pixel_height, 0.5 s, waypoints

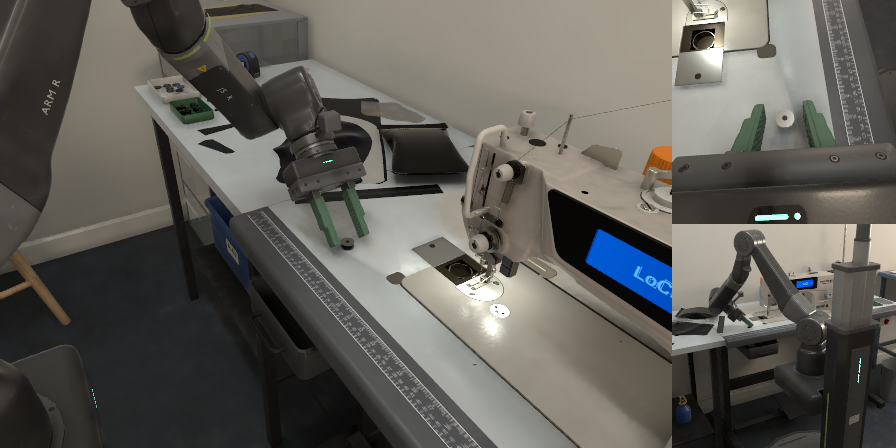R 23 411 586, 37 71 -60, -85 0 -52, 40. Camera 434, 1 56 83, 100 -2 0

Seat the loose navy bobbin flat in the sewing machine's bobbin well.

R347228030501500499478
